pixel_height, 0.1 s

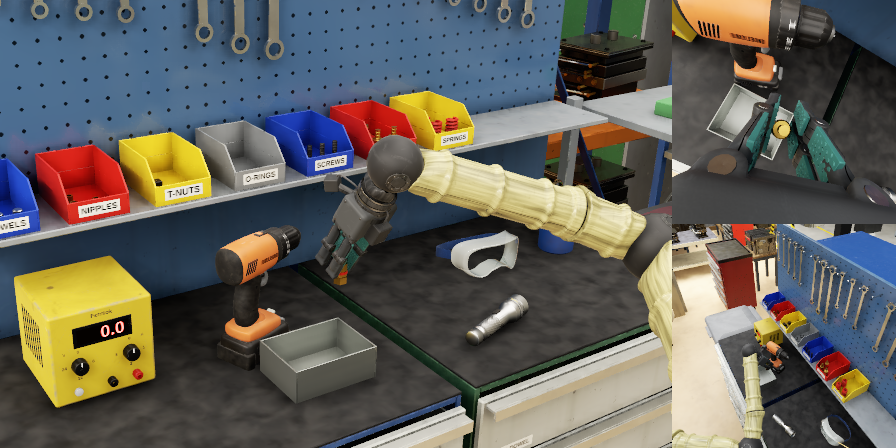R 17 679 1456, -36 86 36, 71 0 71, 21. Camera 877, 1 39 92, 100 -2 0

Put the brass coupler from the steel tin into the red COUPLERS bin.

R348229241501504500491
